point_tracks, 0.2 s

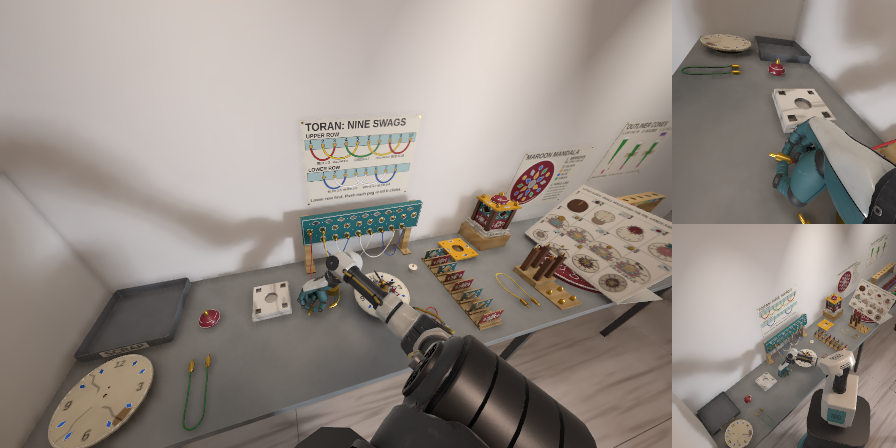R -86 298 768, -12 97 20, -95 -17 26, 1, tips 18 34 106, 19 57 108, 6 44 68, -10 40 60, -21 40 55. Base. Head -45 35. Camera 717, 0 -82 -58
0: (313.5, 277.7, 0.744)
1: (312.7, 310.8, 0.766)
2: (307.0, 309.1, 0.771)
3: (0.018, 0.034, 0.106)
4: (0.019, 0.057, 0.108)
5: (0.006, 0.044, 0.068)
6: (-0.010, 0.040, 0.060)
7: (-0.021, 0.040, 0.055)
base: (0.000, 0.000, 0.000)
head: (-0.784, 0.610)

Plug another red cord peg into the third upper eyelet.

0: (315.9, 267.0, 0.748)
1: (313.4, 301.6, 0.759)
2: (308.4, 299.5, 0.768)
3: (0.018, 0.038, 0.104)
4: (0.020, 0.051, 0.106)
5: (0.006, 0.044, 0.066)
6: (-0.010, 0.040, 0.059)
7: (-0.021, 0.040, 0.053)
